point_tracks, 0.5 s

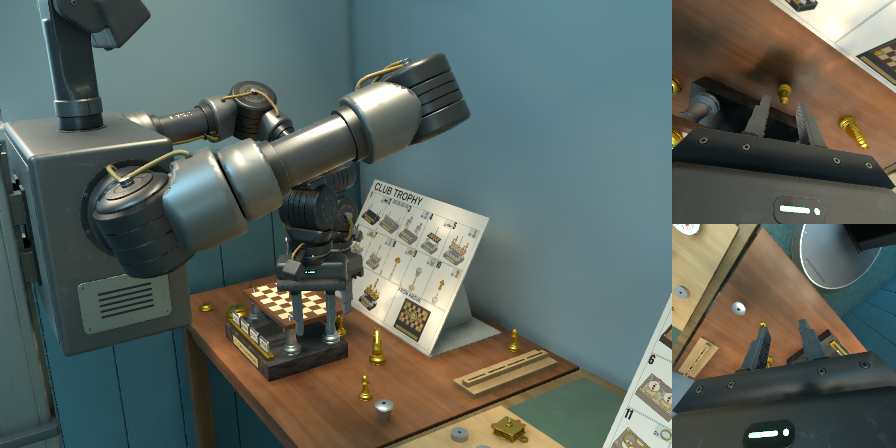R -34 170 1146, 4 95 30, -100 2 7, 40. L 6 174 1478, 4 95 29, 71 18 -68, 37. Base. Camera 674, -4 -95 -30
0: (310.4, 257.8, 1.110)
1: (332.5, 325.2, 1.144)
2: (296.3, 325.7, 1.148)
10: (335.3, 251.3, 1.442)
11: (347.3, 307.5, 1.458)
12: (328.5, 300.7, 1.497)
base: (0.000, 0.000, 0.000)

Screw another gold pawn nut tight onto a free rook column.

0: (310.3, 257.7, 1.110)
1: (332.4, 325.1, 1.144)
2: (296.2, 325.6, 1.148)
10: (336.2, 265.8, 1.452)
11: (341.9, 319.2, 1.480)
12: (335.3, 316.7, 1.494)
base: (0.000, 0.000, 0.001)
